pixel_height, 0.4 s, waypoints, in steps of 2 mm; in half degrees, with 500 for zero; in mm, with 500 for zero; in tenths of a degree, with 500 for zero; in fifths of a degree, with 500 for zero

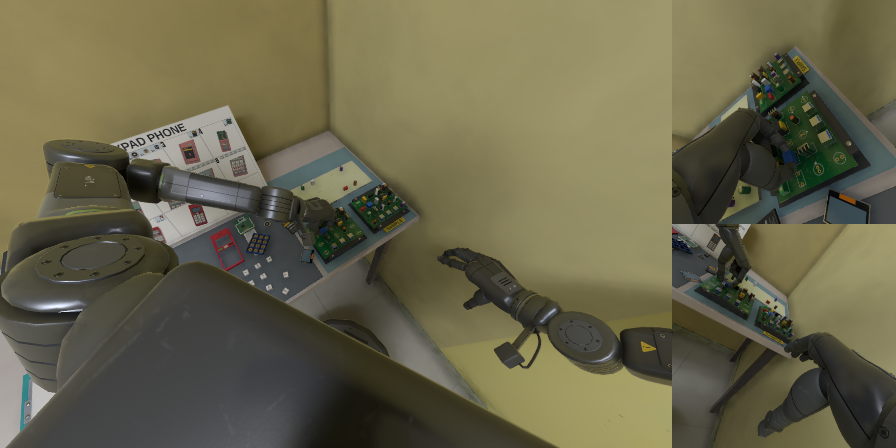R 278 518 167, -12 95 27, -37 -30 88, 96, tips 15 -12 123, 21 106 124, 4 106 125, -13 107 122, -28 104 102. L -41 583 349, 0 100 3, -81 1 -58, 6, tips 15 -31 124, 16 -60 125, 6 -45 63, -10 -42 56, -22 -42 51. Base. Head 26 57. Camera 1423, 0 85 53, 100 0 0

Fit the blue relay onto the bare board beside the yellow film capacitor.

R455280453 L322229418500500500494t501495499i500505499m500500500r500500500l500500500 B500500500
